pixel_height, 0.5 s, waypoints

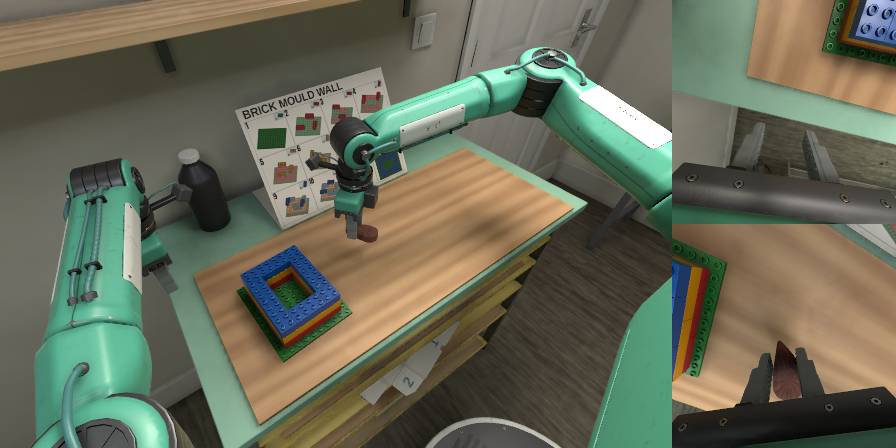R 21 515 515, 0 100 -1, 33 0 94, 27. L -334 490 376, 0 100 0, 62 0 -79, 44. Camera 600, -3 70 72, 100 4 0

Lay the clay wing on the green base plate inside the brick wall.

R287260114500556500497 L164276109
